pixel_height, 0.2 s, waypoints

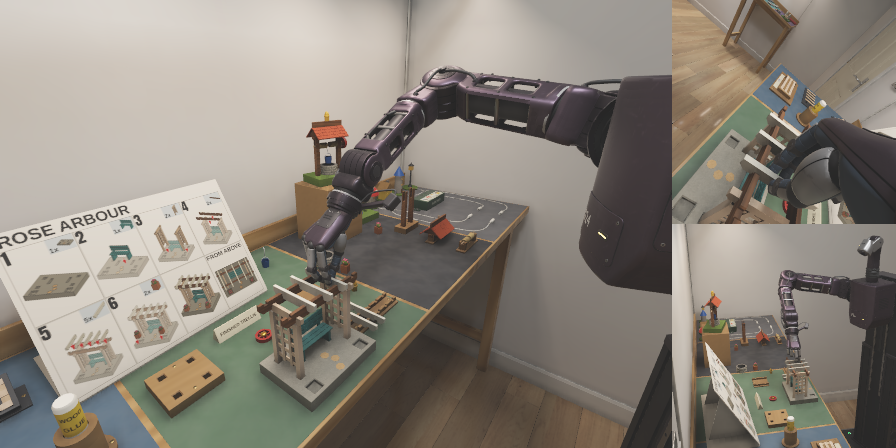R -21 312 523, -2 100 -5, -72 -4 -70, 1, tips 12 32 104, 20 45 106, 6 47 105, -8 34 48, -17 32 45. Base. Camera 471, -1 38 93, 100 3 0

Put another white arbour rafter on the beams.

R327275160500500500501t500498500i500502500m500502500r500500500l501500500 B500500500
